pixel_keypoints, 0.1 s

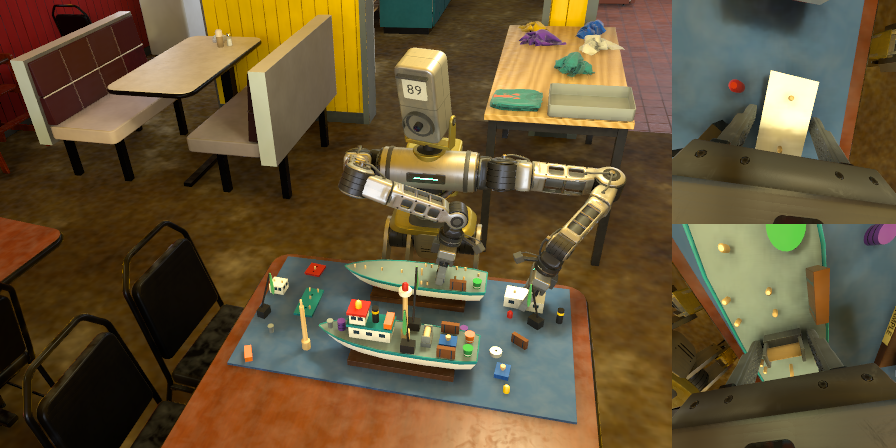R 307 144 1777, -10 81 58, -27 54 -80, 62. L 550 215 1768, -26 73 63, 37 -53 77, 74. Base. Camera 1212, -6 -84 -55

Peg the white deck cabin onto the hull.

R612524500605557503601587497 L706566500688600491685617509 B500500500
